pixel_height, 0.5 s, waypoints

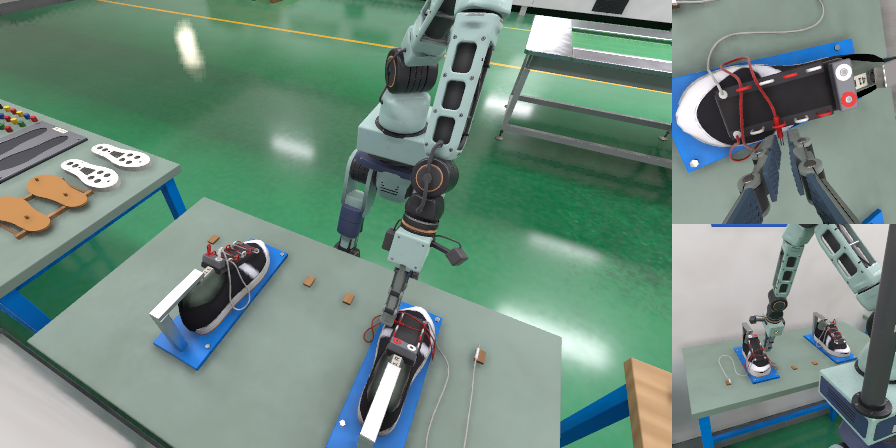R 117 585 340, -20 89 -40, -40 -45 -80, 12. Base. Camera 698, 1 71 71, 100 -2 0

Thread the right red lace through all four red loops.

R391312113500500500488
